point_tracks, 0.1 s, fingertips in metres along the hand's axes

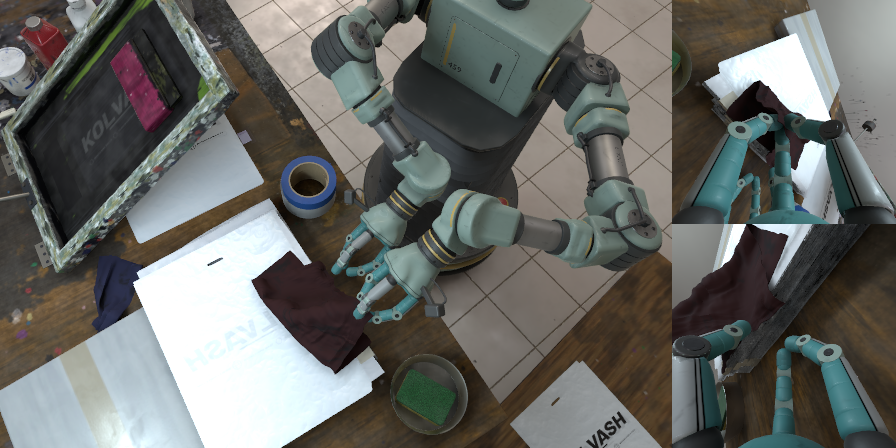R 24 85 1043, -63 74 25, 39 2 92, 31, tips 0 -50 147, 9 5 147, -9 5 147. L 45 146 868, -68 65 33, -47 -4 -88, 0, tips 0 8 145, 5 -5 146, -5 -6 146. Camera 1029, 0 -40 -91
0: (386.0, 221.1, 1.014)
1: (342.2, 266.1, 1.020)
2: (351.5, 264.7, 1.067)
3 thumb: (0.000, -0.050, 0.147)
4 index: (0.009, 0.005, 0.147)
5 middle: (-0.009, 0.005, 0.147)
10: (414.8, 265.4, 0.828)
11: (359.5, 311.1, 0.859)
12: (364.6, 309.9, 0.876)
13 thumb: (0.000, 0.008, 0.145)
14 index: (0.005, -0.005, 0.146)
15 middle: (-0.005, -0.006, 0.146)

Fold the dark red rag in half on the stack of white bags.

0: (383.6, 221.4, 1.013)
1: (339.0, 265.6, 1.020)
2: (348.6, 264.4, 1.067)
4 index: (0.009, 0.006, 0.146)
5 middle: (-0.009, 0.006, 0.146)
10: (414.8, 265.3, 0.828)
11: (359.5, 311.1, 0.858)
12: (364.6, 309.8, 0.876)
13 thumb: (0.000, -0.003, 0.139)
14 index: (-0.008, 0.005, 0.136)
15 middle: (0.008, 0.005, 0.136)
